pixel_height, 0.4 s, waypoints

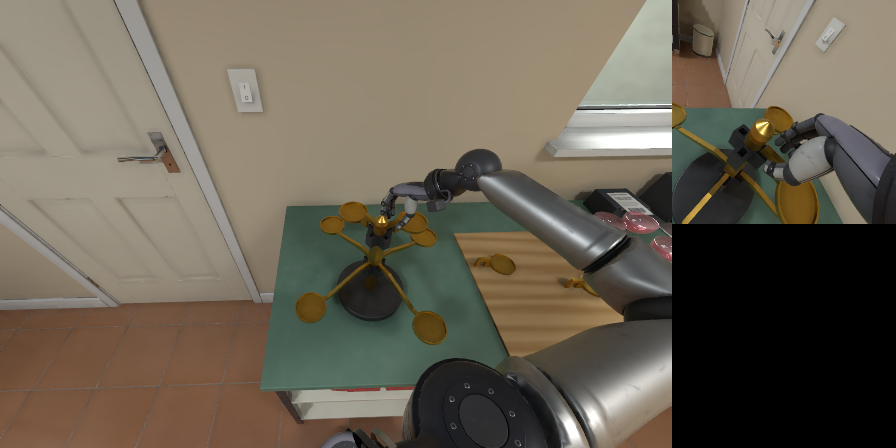R 126 420 418, -23 96 -13, -62 -4 79, 23, tips 13 21 105, 18 57 105, 4 57 106, -10 58 102. Base. Head -37 46. Camera 696, 0 72 69, 100 0 0

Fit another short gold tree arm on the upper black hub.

R422212290498512501500t500500500i500500500m500500500r500499500 B500500500
